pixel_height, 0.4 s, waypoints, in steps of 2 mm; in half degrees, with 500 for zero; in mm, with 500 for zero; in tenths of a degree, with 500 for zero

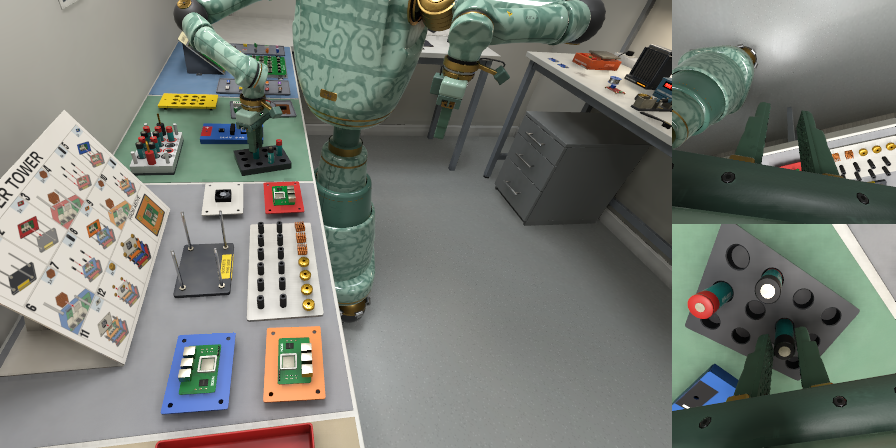R -191 565 986, 0 100 1, -37 0 -93, 23. L 269 363 767, 0 100 0, -36 0 -93, 28. Base. Camera 1488, 6 65 76, 100 -9 0

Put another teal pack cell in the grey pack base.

R254142466500501500486 L440128562501500501500 B500500500
